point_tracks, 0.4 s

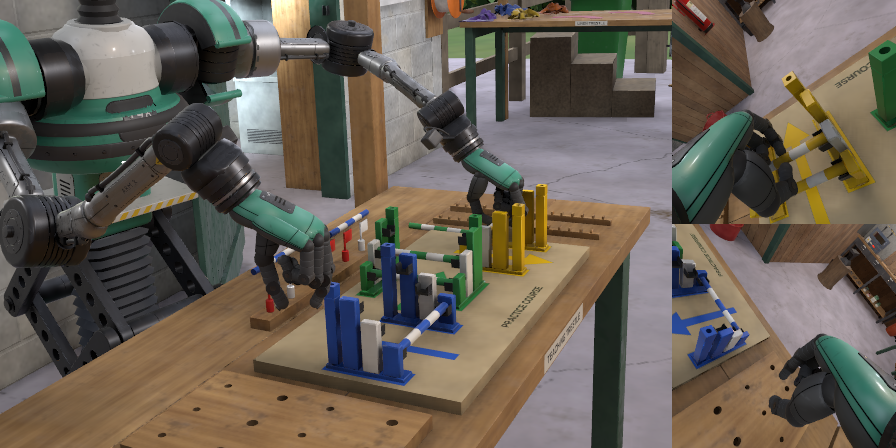R -43 84 1021, 5 95 31, 100 -3 -8, 12, tips 15 28 124, 15 66 125, 6 43 74, -10 40 66, -21 39 60. L 277 8 1525, 6 96 28, -90 -7 43, 2, tips 18 -34 106, 19 -58 108, 6 -45 63, -10 -43 56, -22 -41 51. Base. Camera 1345, -6 -95 -30
0: (290.5, 195.5, 0.984)
1: (283.7, 296.8, 1.022)
2: (311.6, 296.1, 1.020)
3: (0.015, 0.028, 0.124)
4: (0.015, 0.066, 0.125)
5: (0.006, 0.043, 0.074)
6: (-0.010, 0.040, 0.066)
7: (-0.021, 0.039, 0.060)
10: (497.3, 158.6, 1.492)
11: (491.2, 226.9, 1.530)
12: (504.0, 227.9, 1.520)
13: (0.018, -0.034, 0.106)
14: (0.019, -0.058, 0.108)
15: (0.006, -0.045, 0.063)
16: (-0.010, -0.043, 0.056)
17: (-0.022, -0.041, 0.051)
base: (0.000, 0.000, 0.000)

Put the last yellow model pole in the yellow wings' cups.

0: (290.7, 195.5, 0.984)
1: (284.1, 296.8, 1.022)
2: (311.6, 296.1, 1.020)
6: (-0.010, 0.040, 0.065)
10: (496.5, 147.3, 1.488)
11: (488.1, 215.9, 1.528)
12: (505.5, 217.2, 1.515)
13: (0.018, -0.028, 0.107)
14: (0.018, -0.065, 0.107)
15: (0.006, -0.044, 0.067)
16: (-0.010, -0.041, 0.059)
17: (-0.022, -0.040, 0.052)
